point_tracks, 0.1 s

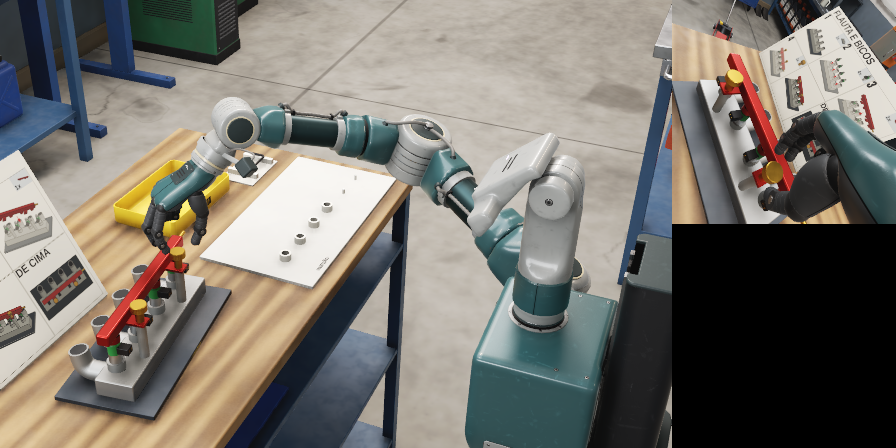R -262 29 1593, -6 85 52, -90 18 -39, 38, tips 15 19 124, 24 71 125, 6 71 125, -10 40 66, -21 39 60. Base. Camera 1053, 1 -84 -54
0: (175.9, 177.2, 1.531)
1: (194.4, 237.2, 1.605)
2: (160.9, 243.5, 1.582)
3: (0.015, 0.019, 0.124)
4: (0.024, 0.071, 0.125)
5: (0.006, 0.071, 0.125)
6: (-0.010, 0.040, 0.066)
7: (-0.021, 0.039, 0.060)
base: (0.000, 0.000, 0.000)

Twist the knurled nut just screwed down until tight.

0: (176.2, 182.5, 1.536)
1: (193.1, 242.4, 1.609)
2: (162.8, 248.1, 1.589)
3: (0.016, 0.024, 0.124)
4: (0.024, 0.069, 0.125)
5: (0.006, 0.070, 0.124)
6: (-0.010, 0.040, 0.065)
7: (-0.021, 0.039, 0.059)
